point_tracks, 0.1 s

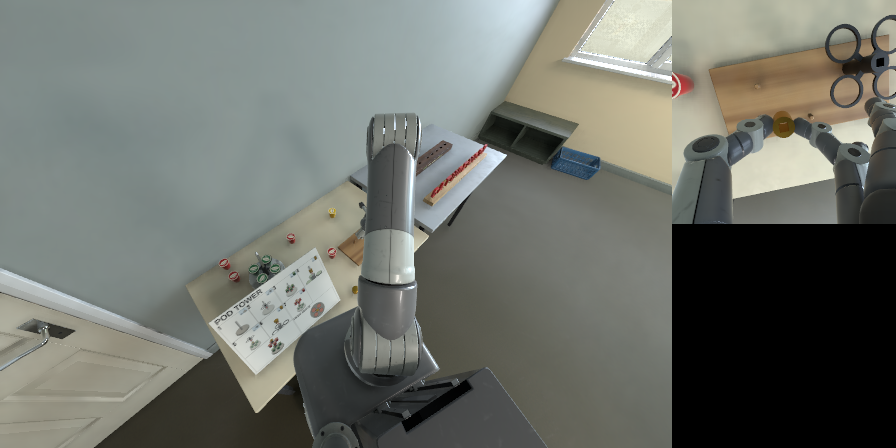R 154 46 1084, -6 44 90, 86 -43 27, 19, tips 0 -23 175, 30 99 175, 0 19 177, -30 98 175. Base. Camera 1818, 0 -62 -78
0: (372.0, 221.4, 0.977)
1: (363.4, 234.3, 1.079)
2: (370.1, 230.8, 1.090)
3: (0.000, -0.023, 0.175)
4: (0.030, 0.099, 0.175)
5: (0.000, 0.019, 0.177)
6: (-0.030, 0.098, 0.175)
base: (0.000, 0.000, 0.000)

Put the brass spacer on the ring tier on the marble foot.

0: (361.9, 221.1, 0.951)
1: (355.4, 233.8, 1.055)
2: (359.8, 231.5, 1.061)
3: (0.000, -0.011, 0.171)
4: (0.030, 0.096, 0.176)
5: (0.000, 0.001, 0.170)
6: (-0.030, 0.097, 0.175)
